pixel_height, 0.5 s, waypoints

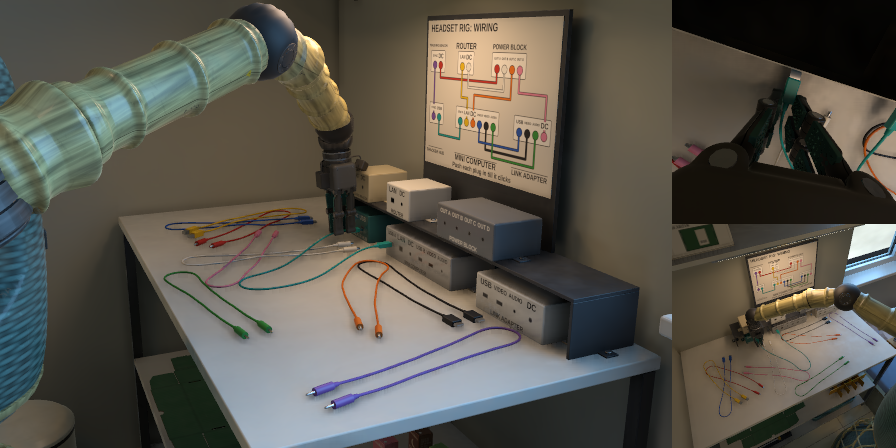R 11 420 1569, 7 100 3, 40 0 -92, 15. Camera 464, 0 26 97, 100 1 0

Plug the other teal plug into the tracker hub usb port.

R341221049500500500485
